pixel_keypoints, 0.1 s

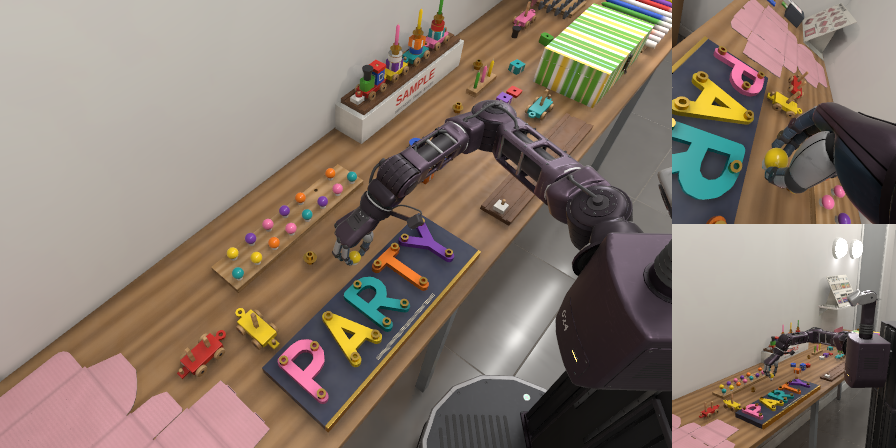R 37 65 1036, 0 61 80, -87 39 -29, 19, tips 12 21 104, 20 52 106, 4 53 105, -9 35 48, -18 35 43. Base. Camera 994, -1 -61 -79

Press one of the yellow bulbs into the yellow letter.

R530532458533580461523589463t502515496i498492497m500494498r500500500l500500500 B500500500
